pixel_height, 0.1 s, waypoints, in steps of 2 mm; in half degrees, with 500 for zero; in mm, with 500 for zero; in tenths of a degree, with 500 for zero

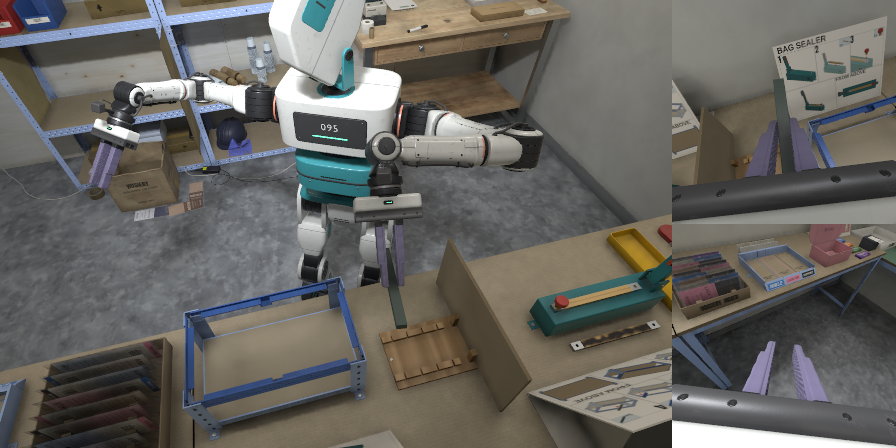R -690 729 816, -37 64 -68, -88 0 48, 28. L 88 658 427, 5 65 -76, -100 1 -6, 19. Base. Camera 1835, -3 75 66, 100 4 0

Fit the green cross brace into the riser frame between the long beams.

R098182553500500500500 L392279589500499500481 B489501435
